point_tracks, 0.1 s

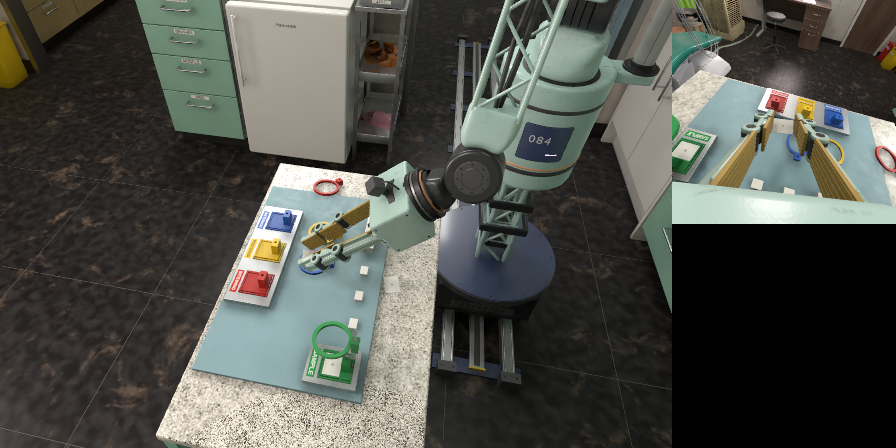R -42 51 882, -76 40 52, 6 -75 66, 40. Base. Camera 788, 0 -69 -73
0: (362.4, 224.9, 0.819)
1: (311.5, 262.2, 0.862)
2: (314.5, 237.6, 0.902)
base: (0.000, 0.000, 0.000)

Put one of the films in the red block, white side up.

0: (331.4, 229.1, 0.814)
1: (282.0, 264.4, 0.861)
2: (287.9, 241.4, 0.899)
